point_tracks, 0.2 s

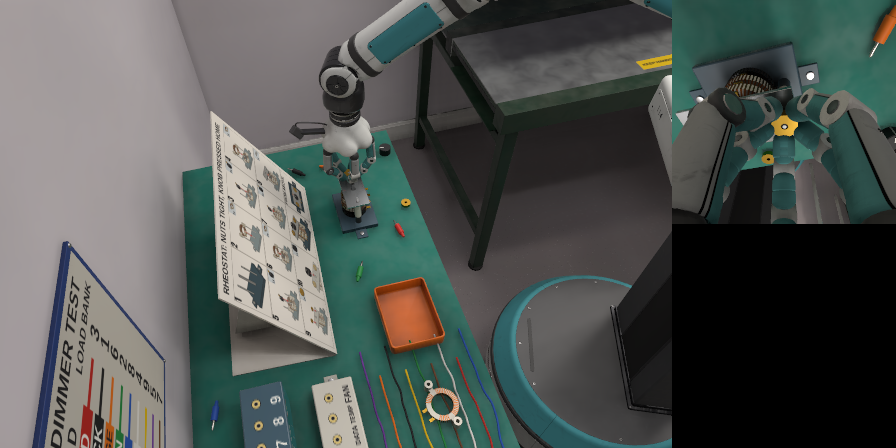R 28 -112 1097, 7 61 79, 81 -49 31, 16, tips 0 -16 146, 15 -5 147, 9 13 146, -9 13 146, -14 -6 147. Camera 884, -7 -62 -78
0: (344.9, 128.1, 1.003)
1: (341.2, 174.6, 1.091)
2: (354.7, 166.9, 1.102)
3: (0.000, -0.016, 0.146)
4: (0.015, -0.005, 0.147)
5: (0.009, 0.013, 0.146)
6: (-0.009, 0.013, 0.146)
7: (-0.014, -0.006, 0.147)

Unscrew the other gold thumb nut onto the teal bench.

0: (344.7, 127.9, 1.002)
1: (345.6, 173.7, 1.091)
2: (350.1, 167.5, 1.102)
3: (0.000, -0.005, 0.140)
4: (0.000, 0.000, 0.137)
5: (0.001, -0.001, 0.137)
6: (-0.001, 0.001, 0.138)
7: (0.000, 0.000, 0.137)
